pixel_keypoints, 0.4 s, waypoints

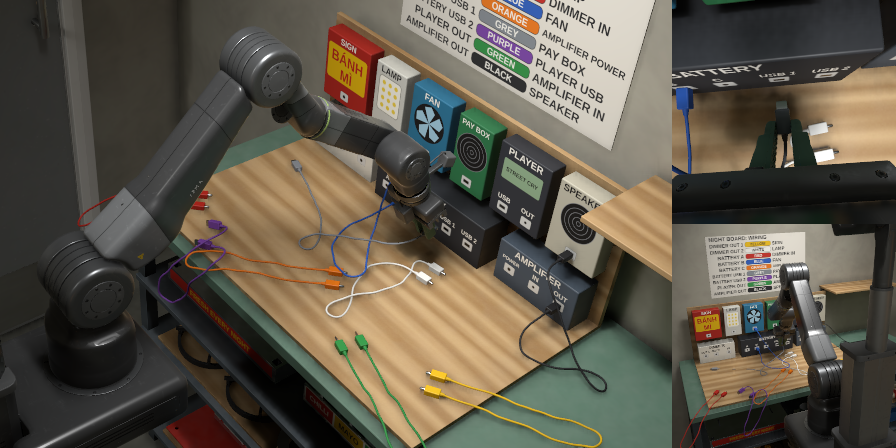R 177 10 2034, 24 57 79, 64 52 -57, 15. Base. Camera 1357, 7 -78 -63

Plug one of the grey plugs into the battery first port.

R582461512589509510596518514 B500500500
